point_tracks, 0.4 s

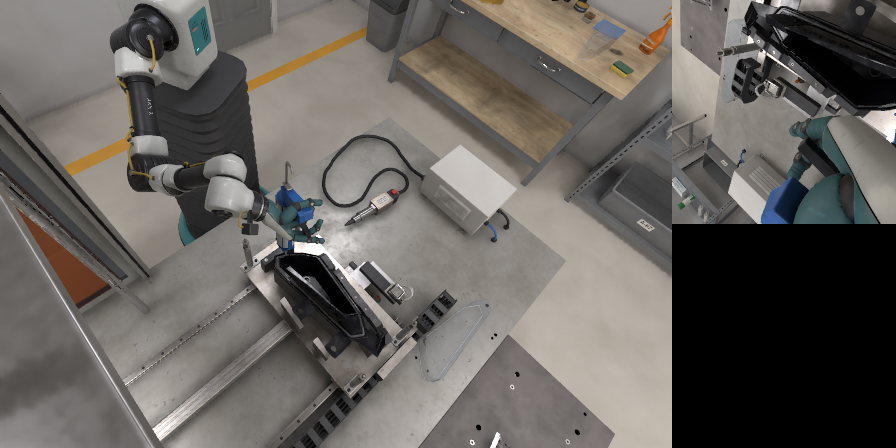R -40 -18 860, 92 -28 28, 5 78 63, 69, tips 13 11 123, 23 119 118, 5 72 123, -11 41 110, -30 62 111. Base. Camera 1182, 11 -50 -86
0: (269.1, 229.6, 0.826)
1: (316.7, 199.9, 0.832)
2: (319.5, 229.7, 0.888)
3: (0.013, 0.011, 0.123)
4: (0.023, 0.119, 0.118)
5: (0.005, 0.072, 0.123)
6: (-0.011, 0.041, 0.110)
7: (-0.030, 0.062, 0.111)
base: (0.000, 0.000, 0.000)

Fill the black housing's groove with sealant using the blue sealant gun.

0: (273.1, 227.9, 0.828)
1: (321.2, 199.7, 0.835)
2: (322.6, 228.5, 0.891)
3: (0.011, 0.013, 0.122)
6: (-0.009, 0.036, 0.107)
7: (-0.027, 0.058, 0.110)
